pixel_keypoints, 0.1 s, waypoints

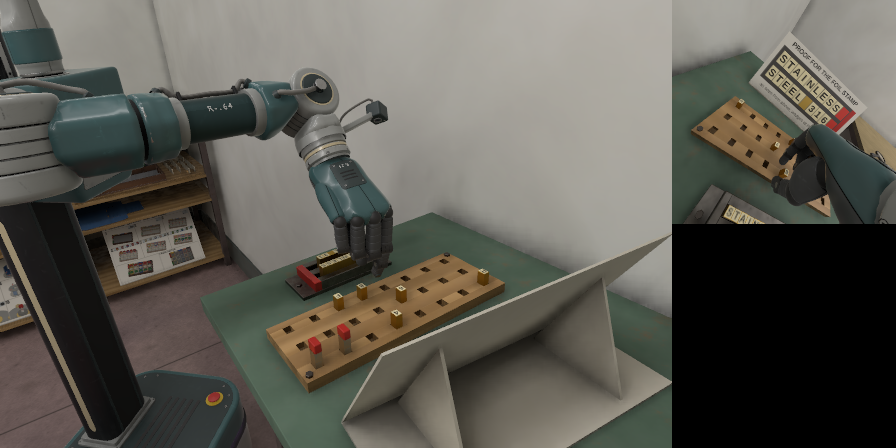R 43 49 585, 9 90 42, 51 32 -80, 7, tips 15 30 124, 15 64 126, 7 42 71, -10 41 63, -22 40 57. Camera 353, -9 -90 -43

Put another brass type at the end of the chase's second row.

R556441450553568455569583446t500499500i500499500m500500501r500500502l500500501
